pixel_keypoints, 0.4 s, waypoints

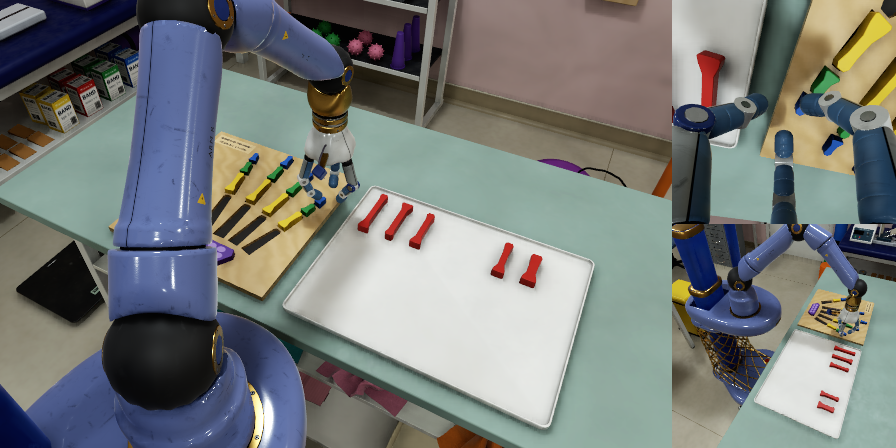R -10 -63 1024, 0 71 70, -75 -46 46, 33, tips 0 -24 146, 21 12 146, -21 12 146. Base. Camera 741, -1 -71 -71

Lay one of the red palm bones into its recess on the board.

R534383504542465508520453500t500501500i500500500m500500500 B500500500
